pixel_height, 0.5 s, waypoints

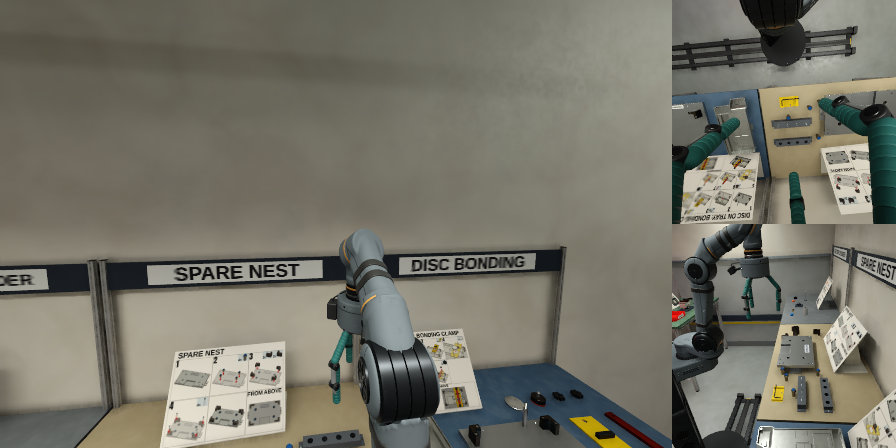R 52 402 497, 0 100 0, -71 0 -71, 128. Base. Head -45 6. Camera 856, 0 10 100, 100 0 0

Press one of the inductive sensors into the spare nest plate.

R359381455500500500500 B583606408
